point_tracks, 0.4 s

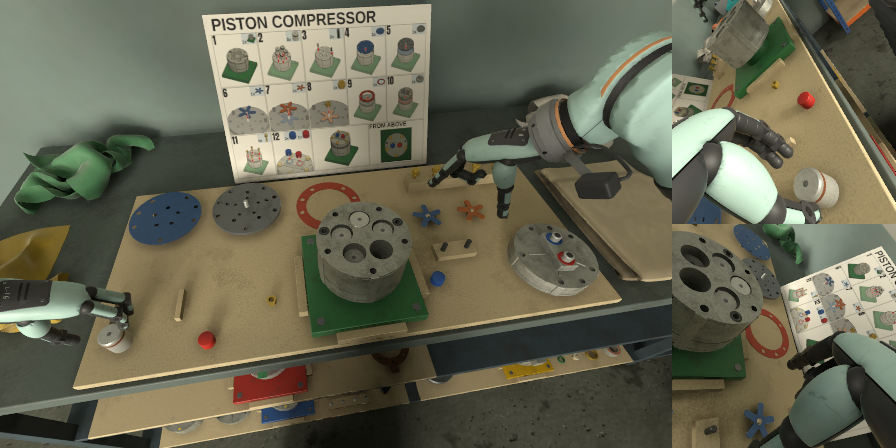R 180 -38 427, -1 63 78, -81 -46 36, 61, tips 13 -10 103, 13 89 104, 6 36 62. L -303 134 393, -1 63 78, -91 32 -26, 43, tips 13 -11 105, 18 -67 105, 3 -67 105. Base. Head -1 37. Camera 460, 0 -63 -78
0: (503.1, 117.1, 0.333)
1: (495.0, 207.9, 0.412)
2: (438.3, 183.0, 0.441)
3: (0.013, -0.010, 0.103)
4: (0.013, 0.089, 0.104)
5: (0.006, 0.036, 0.062)
10: (22.1, 283.6, 0.300)
11: (67.5, 339.0, 0.385)
12: (123.2, 318.5, 0.402)
13: (0.013, -0.011, 0.105)
14: (0.018, -0.067, 0.105)
15: (0.003, -0.067, 0.105)
base: (0.000, 0.000, 0.000)
head: (-0.017, 0.646)

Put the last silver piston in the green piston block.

0: (503.2, 117.1, 0.333)
1: (495.1, 207.9, 0.412)
2: (438.1, 182.9, 0.441)
3: (0.013, -0.011, 0.103)
4: (0.012, 0.089, 0.104)
10: (43.6, 291.4, 0.319)
11: (82.2, 342.4, 0.404)
12: (135.1, 323.0, 0.421)
14: (0.018, -0.068, 0.105)
